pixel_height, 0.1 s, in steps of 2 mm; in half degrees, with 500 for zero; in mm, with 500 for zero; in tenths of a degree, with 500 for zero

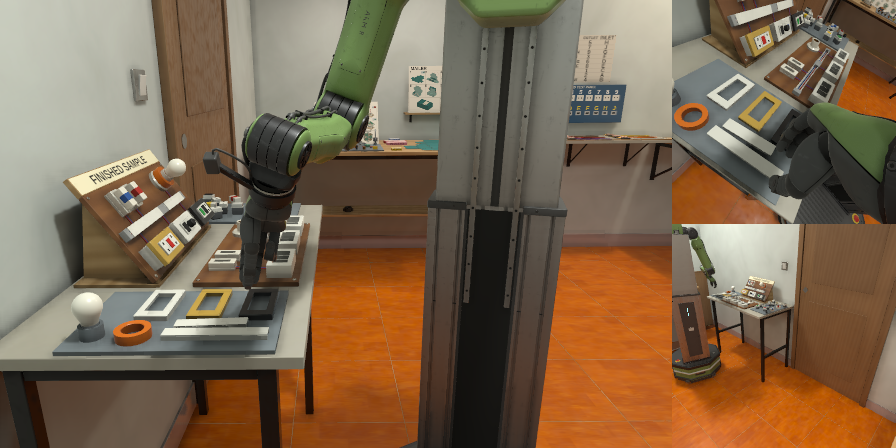R -135 285 686, -16 96 -24, -14 22 97, 32, tips 15 23 124, 24 71 125, 6 71 125, -10 40 66. Base. Camera 1200, 0 28 96, 100 1 0

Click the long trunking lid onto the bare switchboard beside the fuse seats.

R249276457500500500499t500500500i500500500m500500500r500500500 B500500500
